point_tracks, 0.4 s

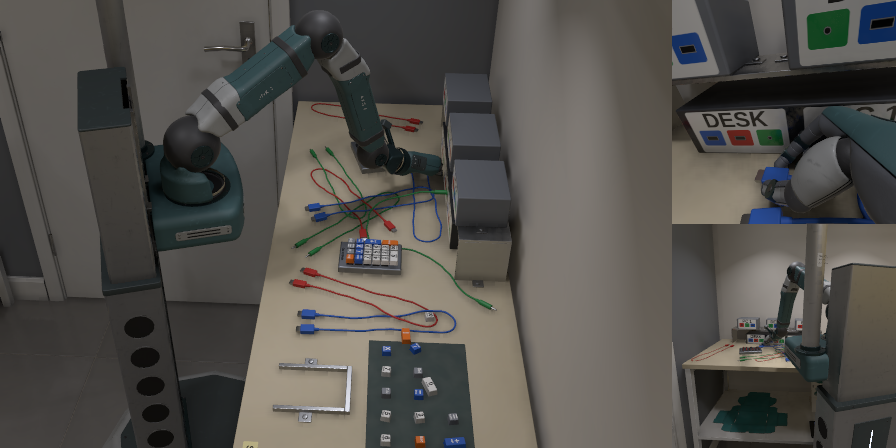R 237 -143 2143, 18 10 98, 97 15 -20, 7, tips 16 30 124, 16 60 125, 6 43 73. Base. Camera 1184, 0 -80 -60
0: (423.7, 158.9, 2.025)
1: (422.2, 166.4, 2.145)
2: (432.6, 167.8, 2.140)
3: (0.016, 0.030, 0.124)
4: (0.016, 0.060, 0.125)
5: (0.006, 0.043, 0.073)
base: (0.000, 0.000, 0.000)

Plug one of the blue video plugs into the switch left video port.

0: (420.8, 156.0, 2.018)
1: (420.4, 163.9, 2.137)
2: (428.1, 165.1, 2.133)
3: (0.017, 0.051, 0.117)
4: (0.020, 0.040, 0.117)
5: (0.006, 0.043, 0.069)
